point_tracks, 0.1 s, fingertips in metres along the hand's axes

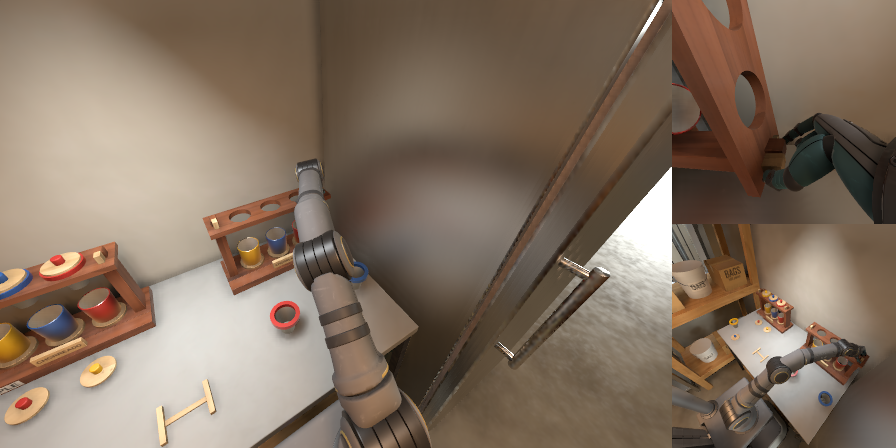R -59 -126 892, 41 36 84, -54 -64 54, 27, tips 12 15 104, 14 73 107, 5 38 53. Base. Camera 711, 0 -78 -62
0: (299.7, 167.6, 0.791)
1: (321.3, 190.3, 0.879)
2: (314.3, 182.5, 0.905)
3 thumb: (0.012, 0.015, 0.104)
4 index: (0.014, 0.073, 0.107)
5 middle: (0.005, 0.038, 0.053)
base: (0.000, 0.000, 0.000)

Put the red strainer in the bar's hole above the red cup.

0: (299.7, 167.7, 0.791)
1: (322.6, 191.8, 0.875)
2: (313.2, 181.3, 0.910)
3 thumb: (0.012, 0.002, 0.104)
4 index: (0.013, 0.080, 0.106)
5 middle: (0.005, 0.038, 0.058)
